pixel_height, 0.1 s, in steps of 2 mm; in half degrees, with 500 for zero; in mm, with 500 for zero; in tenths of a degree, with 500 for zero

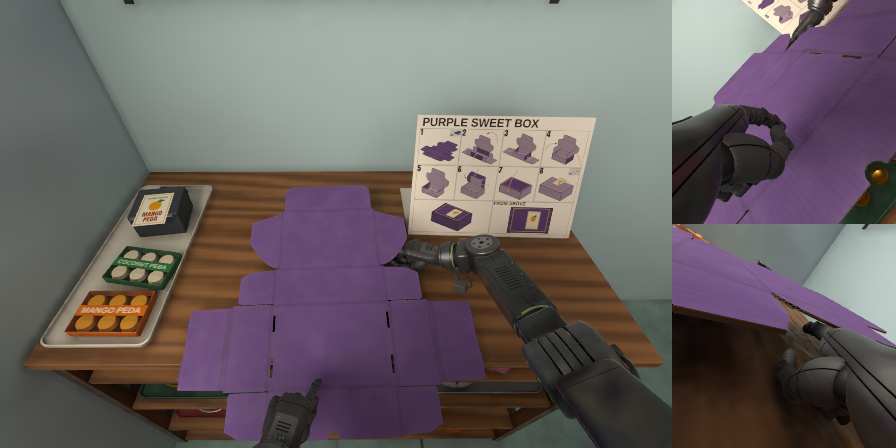R 154 643 464, -45 89 8, -78 -44 44, 0, tips 28 66 80, 22 121 81, 4 33 54, -8 31 50, -18 32 46. L -54 617 142, 7 95 31, -23 32 -92, 0, tips 27 -66 79, 24 -92 102, 5 -34 54, -8 -31 50, -18 -31 46. Base. Camera 1471, 0 72 69, 100 0 0

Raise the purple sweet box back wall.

R398268415t501500499i500499500m500499501r500499500l500500500 L325378429502500499500t500500501i500500500m500501501r500500500l501500500 B500500500
